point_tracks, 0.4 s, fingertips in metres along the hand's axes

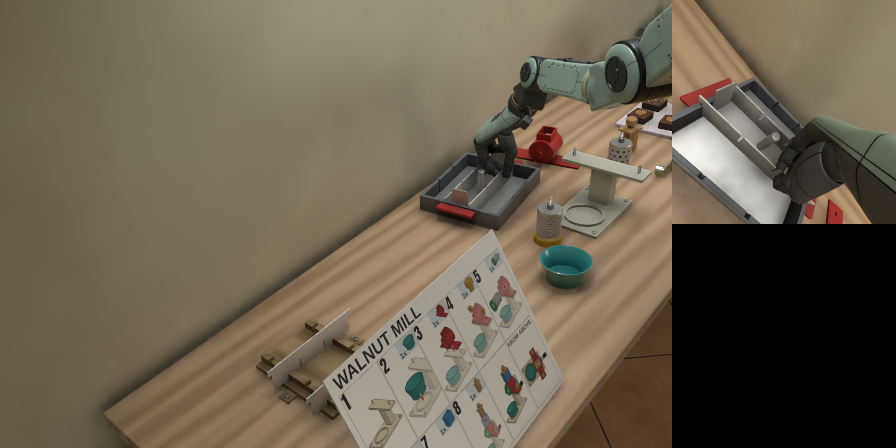R 387 -123 1599, 31 80 52, -81 -7 58, 0, tips 20 47 148, 27 64 147, 6 62 145, -13 49 80. Base. Camera 1692, -9 -83 -54
0: (491.2, 125.6, 1.536)
1: (505.0, 170.5, 1.593)
2: (496.8, 170.3, 1.604)
3 thumb: (0.020, 0.047, 0.148)
4 index: (0.027, 0.064, 0.147)
5 middle: (0.006, 0.062, 0.145)
6 ring: (-0.013, 0.049, 0.080)
base: (0.000, 0.000, 0.000)

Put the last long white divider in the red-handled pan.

0: (491.2, 126.6, 1.537)
1: (504.9, 171.5, 1.593)
2: (496.7, 171.3, 1.605)
3 thumb: (0.021, 0.054, 0.144)
4 index: (0.027, 0.061, 0.145)
